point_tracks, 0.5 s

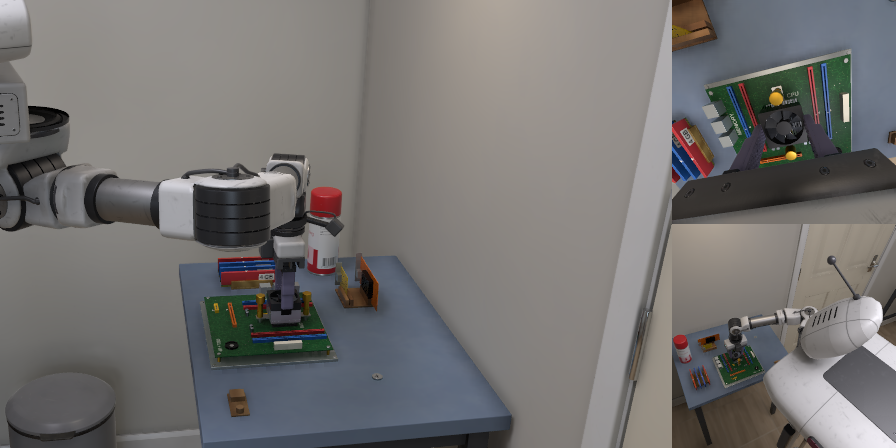R -92 124 1470, -5 93 36, 23 36 -90, 53. Base. Camera 725, 6 -93 -36
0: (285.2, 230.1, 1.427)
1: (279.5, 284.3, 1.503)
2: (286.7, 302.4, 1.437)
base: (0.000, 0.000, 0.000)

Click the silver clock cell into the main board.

0: (285.8, 225.0, 1.423)
1: (279.2, 277.7, 1.506)
2: (288.0, 299.4, 1.427)
